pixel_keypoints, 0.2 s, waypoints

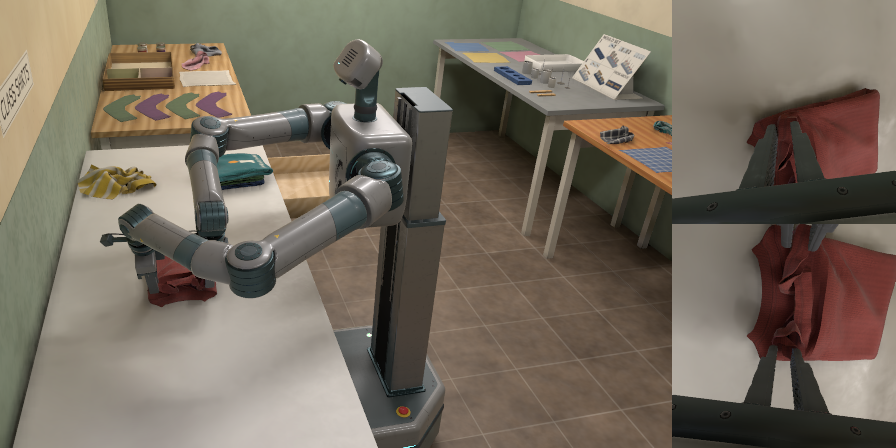R -348 152 1718, -17 66 73, -20 -75 63, 20. L -491 164 1683, -8 65 76, -23 -75 62, 20. Base. Camera 1805, 4 -87 -49

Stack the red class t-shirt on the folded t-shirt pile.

R374539496375594489373575494 L311548496318584494318604488 B500500500
